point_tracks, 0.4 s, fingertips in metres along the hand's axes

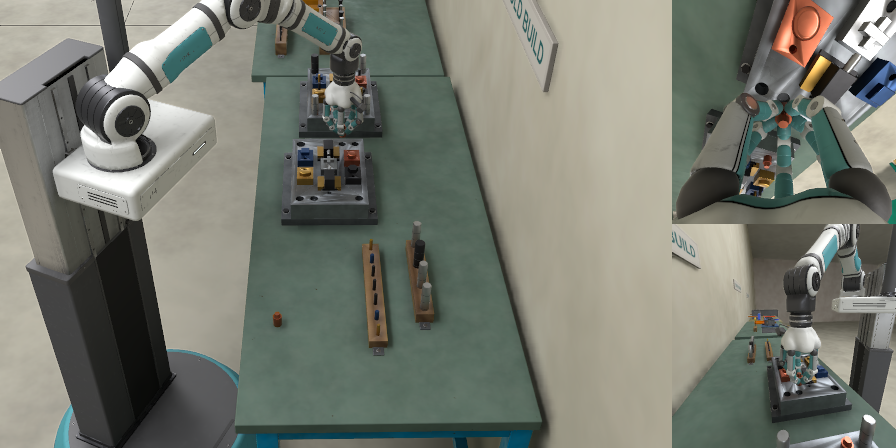R 18 -266 2179, -2 77 64, -90 -29 32, 13, tips 0 -16 145, 14 -4 145, 8 11 145, -8 11 145, -14 -4 146. Base. Camera 2164, 1 -77 -64
0: (342.6, 89.3, 2.102)
1: (346.8, 128.7, 2.174)
2: (336.2, 125.8, 2.184)
3 thumb: (0.000, -0.016, 0.145)
4 index: (0.014, -0.004, 0.145)
5 middle: (0.008, 0.011, 0.145)
6 ring: (-0.008, 0.011, 0.145)
7 little: (-0.014, -0.004, 0.146)
base: (0.000, 0.000, 0.000)

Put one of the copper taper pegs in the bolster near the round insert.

0: (342.5, 91.6, 2.106)
1: (348.8, 131.3, 2.176)
2: (334.4, 127.3, 2.191)
3 thumb: (0.000, 0.012, 0.125)
4 index: (-0.023, 0.007, 0.113)
5 middle: (-0.014, -0.020, 0.113)
6 ring: (0.014, -0.019, 0.112)
7 little: (0.023, 0.006, 0.113)
